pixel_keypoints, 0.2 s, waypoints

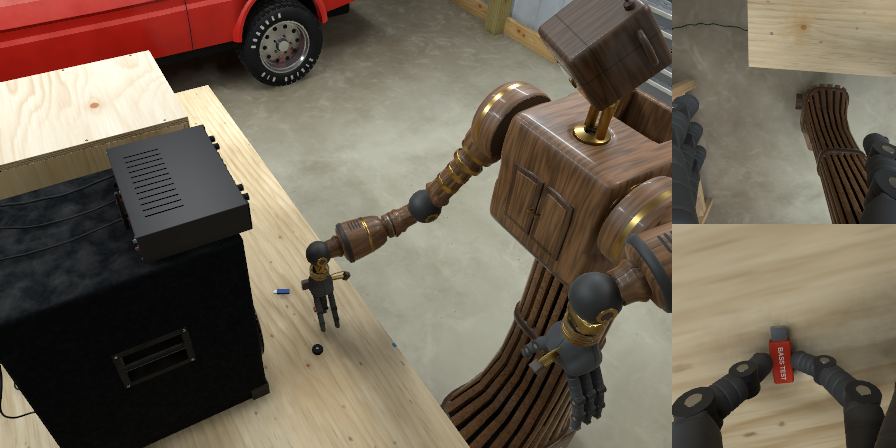R -48 261 1876, 1 75 67, 32 63 -71, 14, tips 0 -18 145, 23 96 135, 0 13 146, -23 96 135. L 391 280 1037, 1 73 68, -46 -60 65, 126, tips 0 76 145, 23 -74 147, 0 -74 147, -23 -74 147. Camera 2270, -1 -73 -68

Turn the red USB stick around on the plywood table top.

R483582500483617498486624503t500506498i500494504m500492497r500494504 L736674500
